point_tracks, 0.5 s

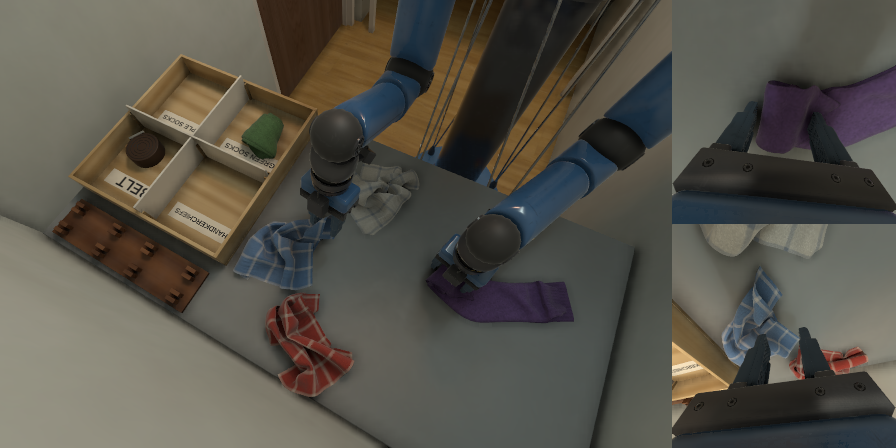R -20 -3 666, -9 55 83, 82 52 -25, 39. L 246 106 712, 5 37 93, 72 63 -29, 66. Base. Camera 731, -4 -37 -93
0: (329.9, 182.1, 0.567)
1: (313.3, 214.1, 0.673)
2: (337.2, 229.2, 0.659)
10: (469.2, 257.2, 0.601)
11: (467.7, 286.7, 0.700)
12: (434.4, 259.5, 0.724)
base: (0.000, 0.000, 0.000)

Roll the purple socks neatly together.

0: (329.8, 182.1, 0.567)
1: (313.3, 214.1, 0.673)
2: (337.2, 229.2, 0.659)
10: (464.7, 253.6, 0.604)
11: (455.3, 276.5, 0.709)
12: (439.1, 263.2, 0.721)
